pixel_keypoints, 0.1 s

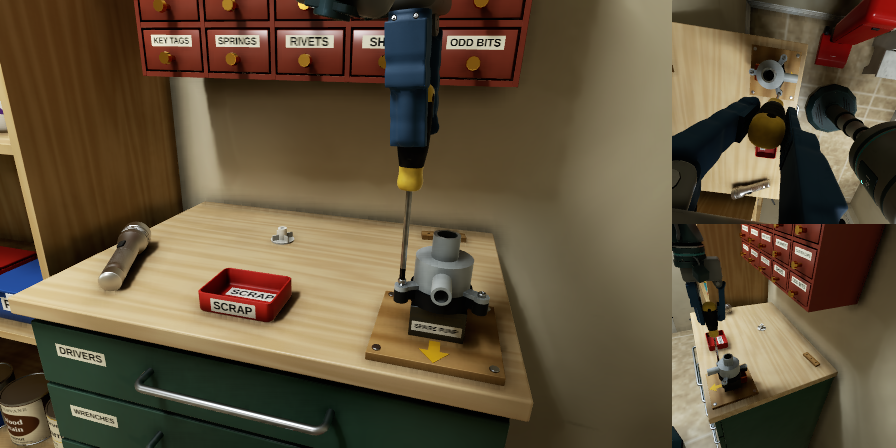R 69 -85 384, 5 94 34, -40 33 -85, 31. Camera 284, 3 -94 -34

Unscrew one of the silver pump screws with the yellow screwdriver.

R587148484575360489587372502
